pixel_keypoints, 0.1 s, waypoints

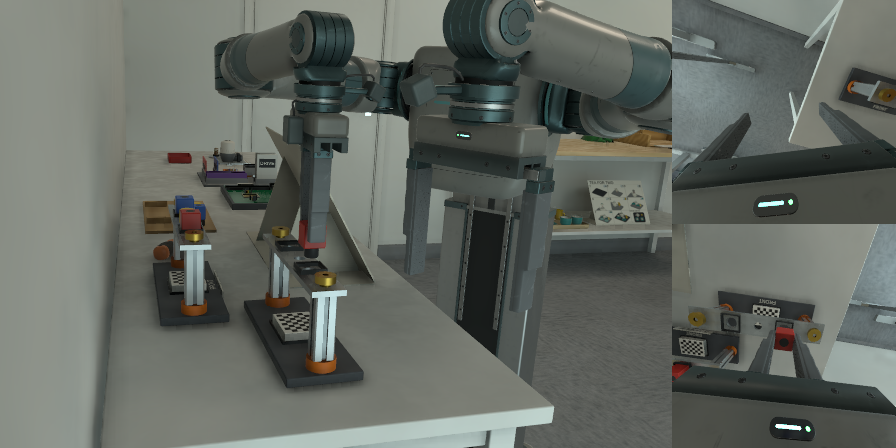R -33 8 936, -6 97 24, 31 24 -92, 31. L 135 58 698, -5 97 24, -66 -21 72, 128. Base. Camera 427, 5 -97 -24

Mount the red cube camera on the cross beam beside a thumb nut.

R480389501472510496479521506 L637411501574553501686610501 B500500500
